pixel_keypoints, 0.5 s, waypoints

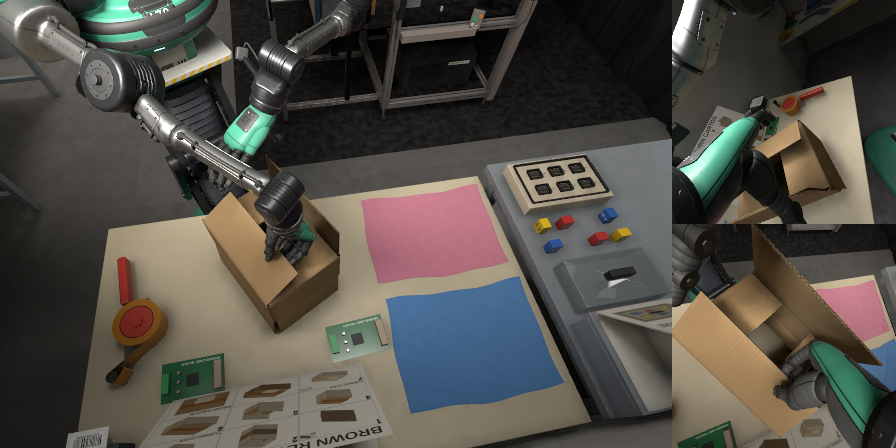R -127 60 761, -43 73 54, 50 -31 81, 1, tips 15 37 125, 22 55 126, 4 51 124, -13 49 121, -28 52 110. L -181 -129 785, 0 52 86, 73 -59 35, 96, tips 15 36 106, 21 -130 107, 4 -130 108, -13 -130 105, -30 -124 85. Base. Camera 1711, 0 -51 -86

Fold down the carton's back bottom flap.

R459480510435546513440542506t499521492i499487495m500496498r501498499l501498499 L400345499436389498389429502t500500500i500500500m500500500r500501500l500499499 B500500500
